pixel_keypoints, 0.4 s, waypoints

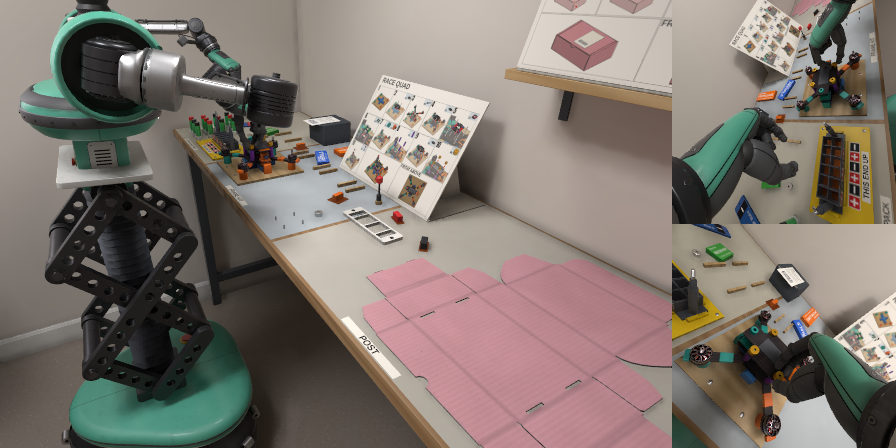R -248 -238 1306, 2 88 47, 71 -34 62, 13, tips 15 31 125, 24 60 125, 6 58 126, -10 43 56, -22 42 51. L -359 -438 1491, 1 88 47, -92 -17 35, 21, tips 15 -22 125, 16 -72 125, 6 -44 75, -10 -40 66, -21 -39 60. Base. Camera 494, -1 -88 -47

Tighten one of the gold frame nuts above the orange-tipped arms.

R411316500414381492417375506t500496499i500505501m500507500r500499504l500498504 L388247500389303498397305501t500500500i500501500m499500501r500500500l500500500
